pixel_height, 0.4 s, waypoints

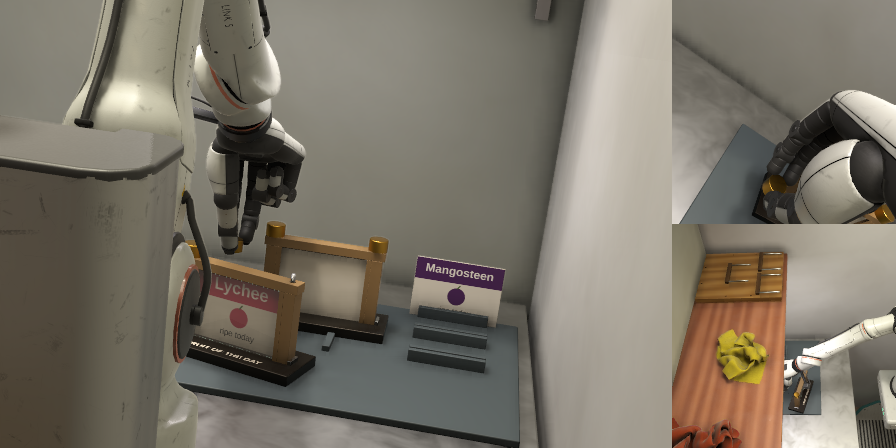R -85 427 1419, 1 99 11, 16 -12 98, 17, tips 21 48 176, 34 86 178, 9 85 178, -14 61 79, -31 59 72. Base. Camera 563, 3 27 96, 99 -12 0

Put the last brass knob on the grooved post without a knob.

R237230142499487500485t501513497i499494498m500494497r500500500l501500500
